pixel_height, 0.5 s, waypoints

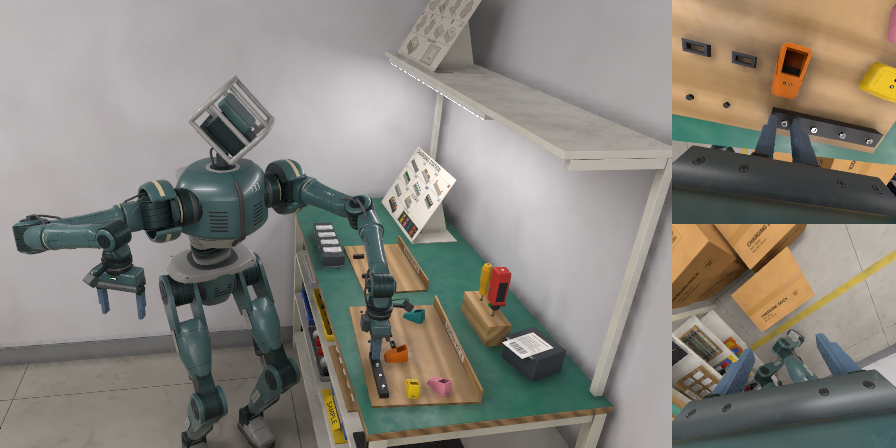R -489 815 1183, 0 100 0, -98 0 18, 86. L 153 957 1245, -1 100 0, 11 0 -99, 20. Base. Camera 997, 2 42 91, 100 -5 0

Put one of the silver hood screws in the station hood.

R123310182499501499500 L374350041499501500487 B500500500
